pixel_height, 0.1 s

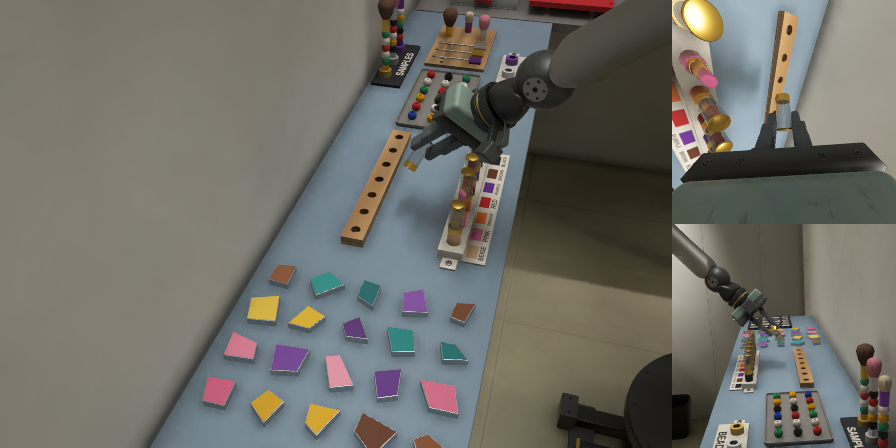R 119 572 862, -62 69 37, -75 -66 -4, 20. Base. Camera 689, -2 64 77, 100 3 0

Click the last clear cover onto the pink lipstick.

R442149130535467482480 B500500500
